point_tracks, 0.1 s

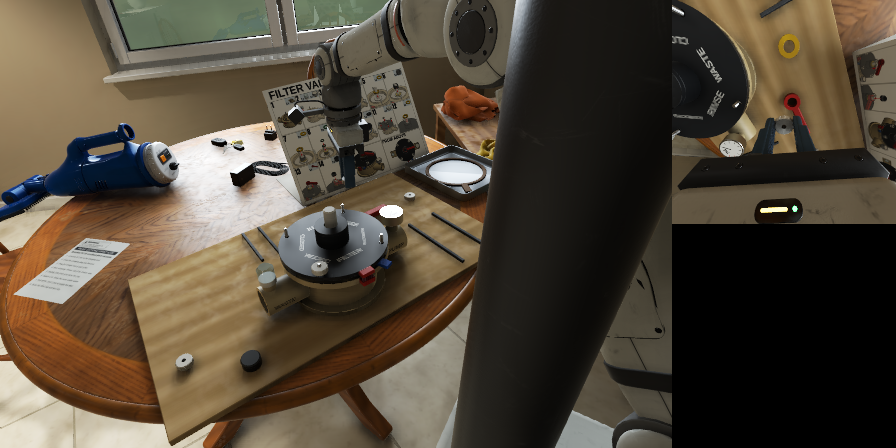R 24 -95 799, 9 81 57, -21 -55 81, 25. Base. Camera 529, -10 -81 -57
0: (342.3, 120.3, 0.730)
1: (349.5, 181.7, 0.780)
2: (344.2, 171.7, 0.817)
base: (0.000, 0.000, 0.000)

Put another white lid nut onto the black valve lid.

0: (340.4, 120.2, 0.712)
1: (348.4, 181.5, 0.768)
2: (341.9, 174.5, 0.794)
